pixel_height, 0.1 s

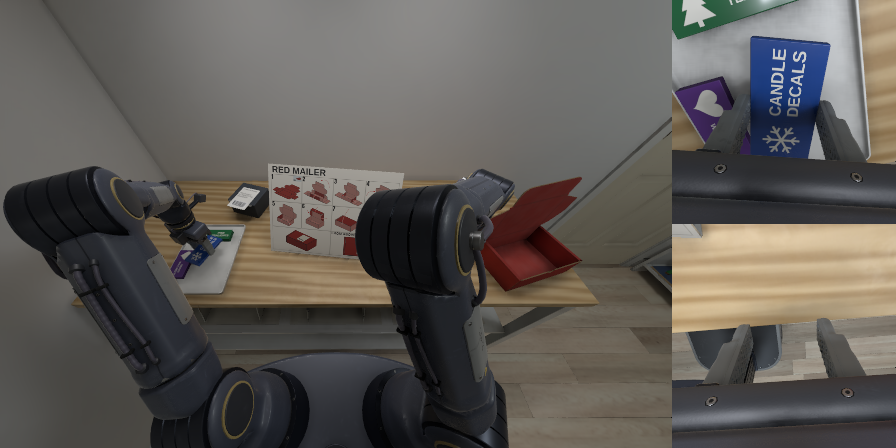R 290 506 332, 0 100 -1, 100 0 0, 55. L -432 599 421, 0 100 0, 93 0 -36, 55. Base. Head 0 49. Camera 668, 0 75 66, 100 0 0

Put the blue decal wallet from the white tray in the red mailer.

R443255162 L200243090500494500494 B500500500
